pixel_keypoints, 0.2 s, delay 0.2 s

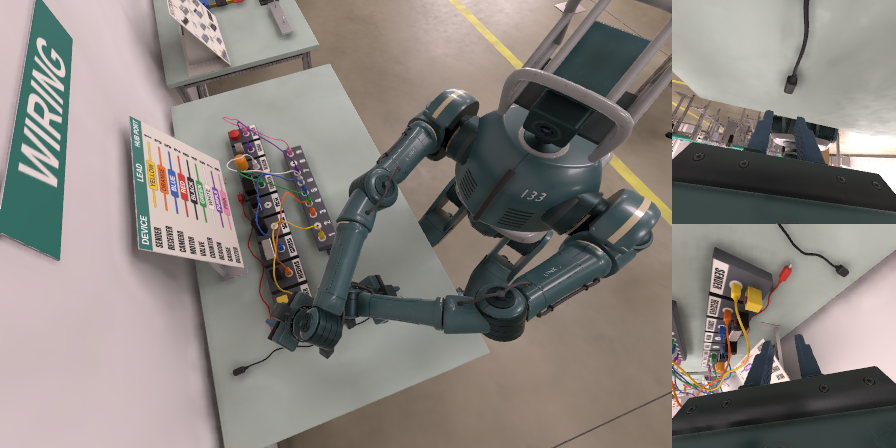R -139 211 751, -54 12 83, -45 80 -40, 30. L 167 195 870, 67 10 73, -38 -81 45, 30. Base. Camera 1740, -5 -47 -88

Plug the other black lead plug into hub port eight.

R462644500445619500434648500 L534614530555597526564621527 B500500500
